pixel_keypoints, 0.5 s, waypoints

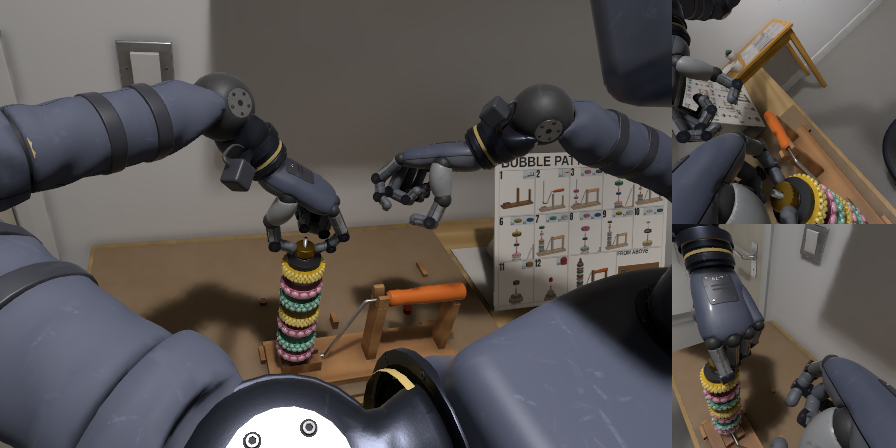R 85 -6 687, -40 89 22, -75 -45 48, 18, tips 17 23 107, 17 70 108, 6 43 74, -10 41 65, -21 39 60. L -42 39 668, -11 81 58, -98 -1 -18, 11, tips 19 -29 107, 19 -64 108, 7 -45 63, -10 -43 56, -22 -42 51. Base. Camera 670, 11 -81 -58

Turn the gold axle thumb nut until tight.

R598371499573502498547481501m500500500r500500500l500500500 L475425501460541504475542496t499488495i502513493m500500500r500500500l500500500 B500500500
